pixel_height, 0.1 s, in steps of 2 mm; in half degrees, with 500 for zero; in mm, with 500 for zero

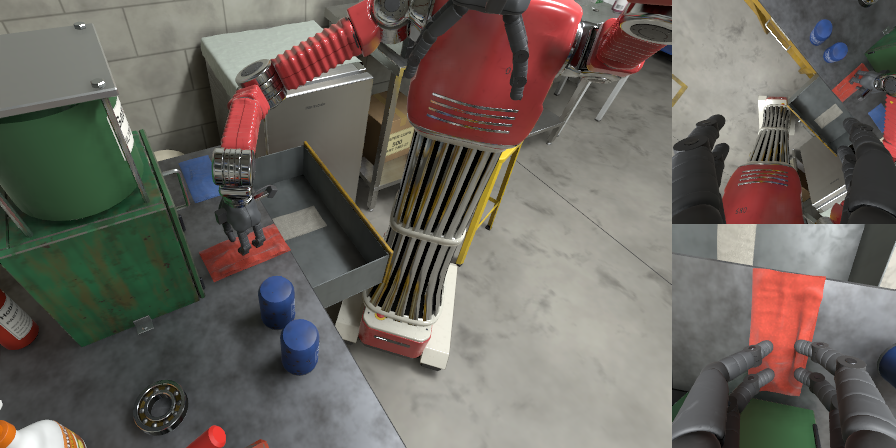R -167 732 586, -4 100 7, 64 8 -76, 23, tips 19 -19 147, 18 19 147, -18 19 147, -18 -20 147. L 199 264 528, 0 100 0, -96 0 27, 126, tips 18 74 147, 18 -74 147, -18 -74 147, -18 74 147. Camera 1654, 5 75 66, 100 -7 0

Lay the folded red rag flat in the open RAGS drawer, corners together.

R243239461500492499508t500496500i500504500m500504500r500496500 L463073695
